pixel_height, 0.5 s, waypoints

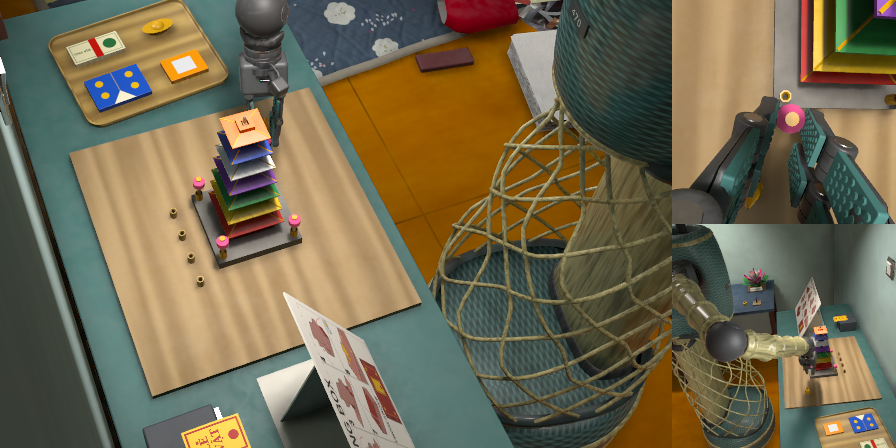R -35 1364 1092, 4 94 -35, -99 -1 -14, 20. Camera 1478, 6 83 55, 100 -7 0

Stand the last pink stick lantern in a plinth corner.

R265134111500501500499
